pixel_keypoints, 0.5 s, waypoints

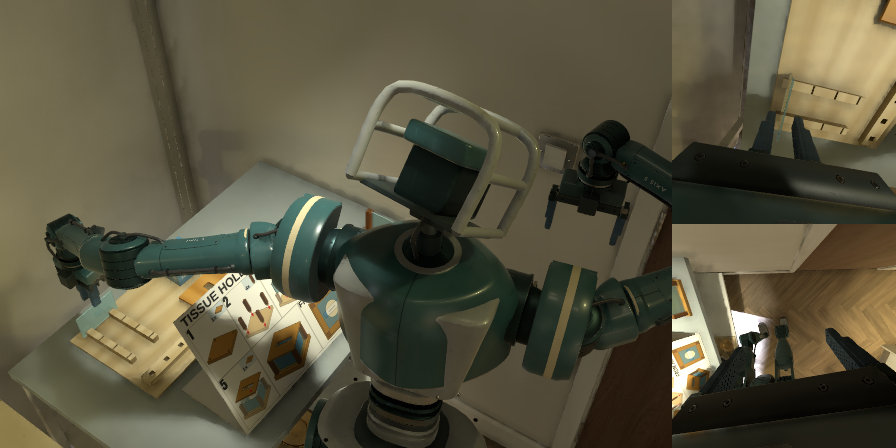R 467 11 1395, 3 72 69, 92 25 -30, 110. L -557 167 1662, 2 72 69, 83 38 -42, 24. Base. Camera 2117, -3 -72 -69

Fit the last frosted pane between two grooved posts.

R756435500 L247571516266629515253617515 B500500500
